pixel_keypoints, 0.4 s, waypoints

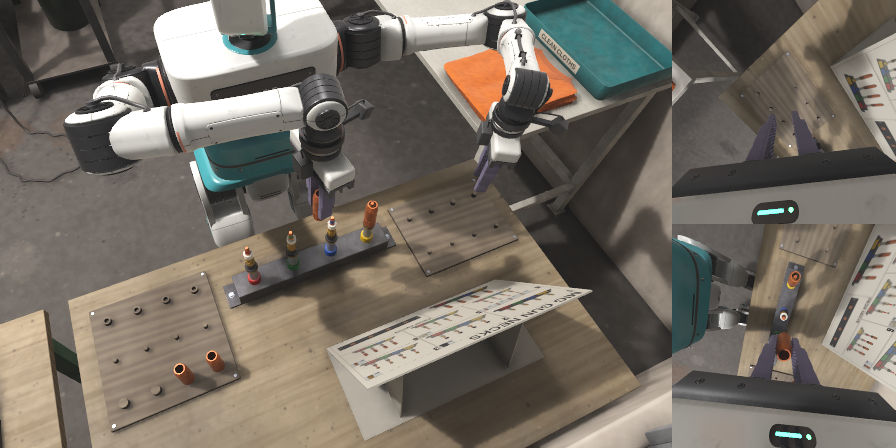R -29 -35 886, -4 52 85, 52 74 -43, 25. L 313 -97 1034, -3 52 86, -13 85 -52, 29. Base. Camera 991, 3 -52 -85

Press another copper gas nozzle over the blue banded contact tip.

R499401529494455520500466532 L661377500643446500643419500 B500500500
